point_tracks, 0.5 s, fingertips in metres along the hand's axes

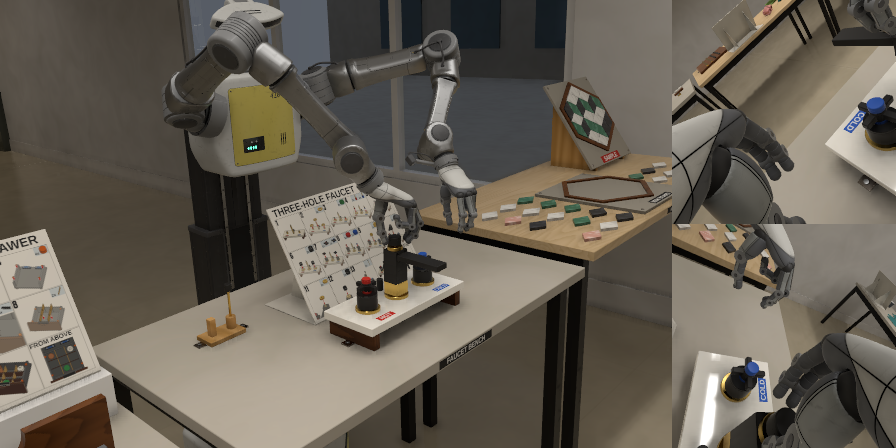R 141 31 1584, 4 95 30, 97 -11 23, 38, tips 14 23 134, 26 78 135, 6 77 135, -11 43 70. L 312 -1 1761, 5 95 30, -46 -24 85, 46, tips 14 -20 134, 26 -82 136, 7 -82 135, -11 -44 71. Base. Camera 717, -6 -95 -30
0: (394.6, 186.7, 1.547)
1: (383.6, 237.9, 1.577)
2: (407.0, 235.0, 1.590)
3 thumb: (0.014, 0.023, 0.134)
4 index: (0.026, 0.078, 0.135)
5 middle: (0.006, 0.077, 0.135)
6 ring: (-0.011, 0.043, 0.070)
10: (455.1, 177.5, 1.725)
11: (447.4, 219.4, 1.789)
12: (462.9, 225.6, 1.733)
13 thumb: (0.014, -0.020, 0.134)
14 index: (0.026, -0.082, 0.136)
15 middle: (0.007, -0.082, 0.135)
16 ring: (-0.011, -0.044, 0.071)
base: (0.000, 0.000, 0.000)

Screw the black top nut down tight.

0: (392.6, 186.6, 1.539)
1: (389.8, 240.6, 1.551)
2: (398.1, 232.8, 1.600)
3 thumb: (0.014, 0.024, 0.134)
5 middle: (0.006, 0.076, 0.135)
6 ring: (-0.011, 0.043, 0.071)
10: (454.7, 177.7, 1.723)
11: (446.9, 219.6, 1.787)
12: (462.6, 225.9, 1.731)
13 thumb: (0.014, -0.019, 0.134)
15 middle: (0.006, -0.082, 0.135)
